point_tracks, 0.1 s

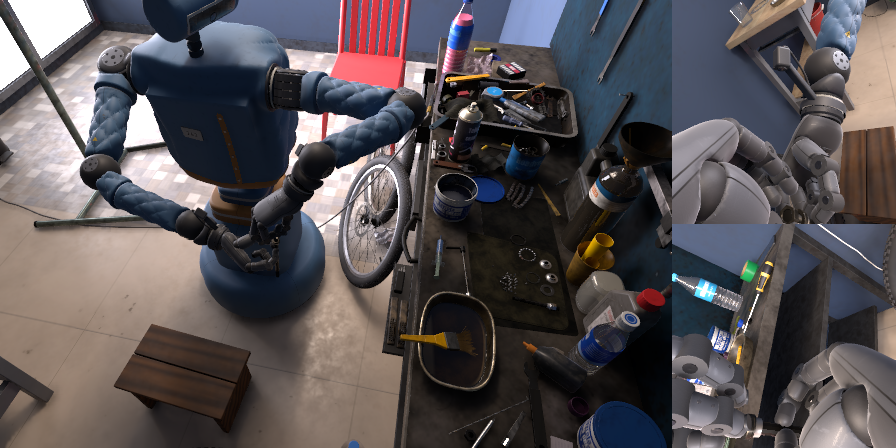R -134 59 984, 97 -20 12, 22 95 -23, 0, tips 17 36 107, 24 52 109, 6 45 63, -14 43 56. L -139 20 940, 0 64 77, 92 -29 24, 25, tips 17 -26 124, 25 -67 125, 6 -67 125, -13 -40 67. Camera 876, 0 -65 -76
0: (227.1, 258.7, 0.969)
1: (277.4, 244.0, 0.987)
2: (279.0, 252.1, 0.982)
3: (0.017, 0.036, 0.107)
4: (0.024, 0.052, 0.109)
5: (0.006, 0.045, 0.063)
6: (-0.014, 0.043, 0.056)
10: (266.7, 195.1, 0.848)
11: (282.8, 229.1, 0.946)
12: (263.8, 235.0, 0.935)
13: (0.017, -0.026, 0.124)
14: (0.025, -0.067, 0.125)
15: (0.006, -0.067, 0.125)
16: (-0.013, -0.040, 0.067)

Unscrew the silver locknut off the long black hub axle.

0: (227.0, 258.7, 0.969)
1: (277.3, 244.0, 0.986)
2: (278.9, 252.1, 0.982)
3: (0.023, 0.051, 0.102)
4: (0.023, 0.033, 0.090)
6: (-0.013, 0.043, 0.056)
10: (267.0, 195.0, 0.849)
11: (283.5, 232.0, 0.940)
12: (263.7, 232.1, 0.940)
14: (0.025, -0.068, 0.125)
16: (-0.013, -0.040, 0.066)
